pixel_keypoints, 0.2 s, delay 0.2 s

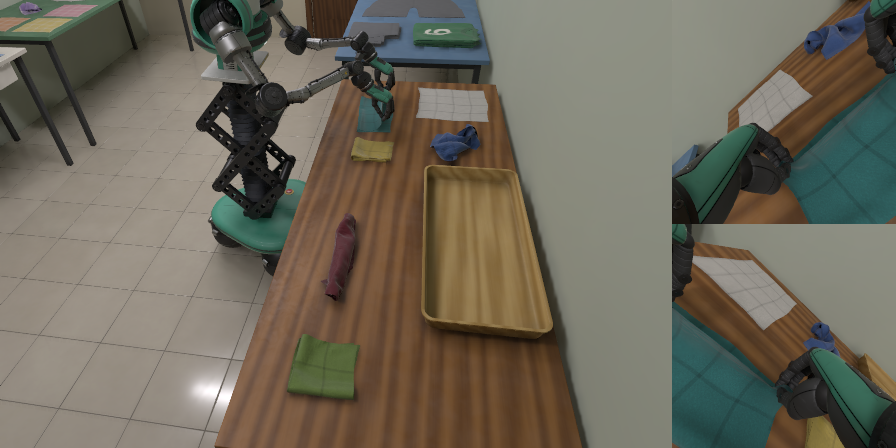R 177 -417 1742, 5 75 66, 100 -3 -5, 0, tips 15 46 121, 21 57 125, 4 55 124, -12 52 122, -27 54 109. L 201 -564 1910, 5 75 66, -97 -12 22, 0, tips 15 -48 121, 22 -56 126, 4 -54 124, -12 -51 122, -28 -53 109. Base. Camera 1680, -3 -75 -66

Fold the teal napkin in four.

R549299506545343505550343505t503512494i499488495m500498499r500501500l500500500 L550264505547304505552305505t502488494i499511496m501503499r500500500l500500500 B500500500
